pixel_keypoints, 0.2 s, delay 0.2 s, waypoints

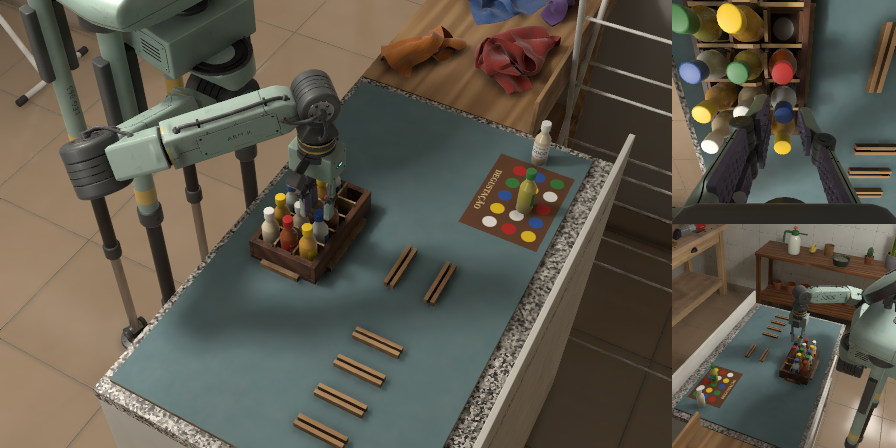R -30 -32 1555, 1 67 74, 87 36 -33, 27. Base. Camera 1273, 0 -67 -74

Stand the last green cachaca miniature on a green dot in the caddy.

R515372496501439497528456495 B500500500
